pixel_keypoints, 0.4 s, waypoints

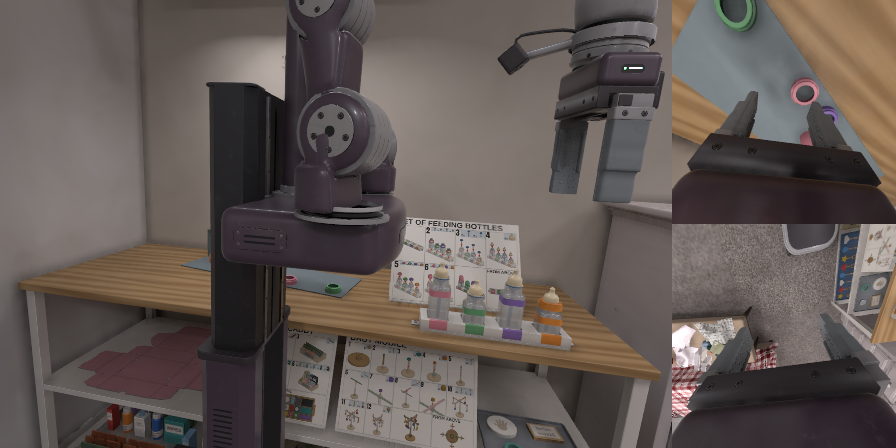R 266 -40 388, -5 98 17, 17 -16 97, 94. L -120 109 1313, -4 99 17, -96 1 -29, 70. Base. Camera 455, 5 -98 -17

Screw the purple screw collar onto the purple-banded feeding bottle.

R767265501777448500724438500 L462510512449559508472556517 B500500500
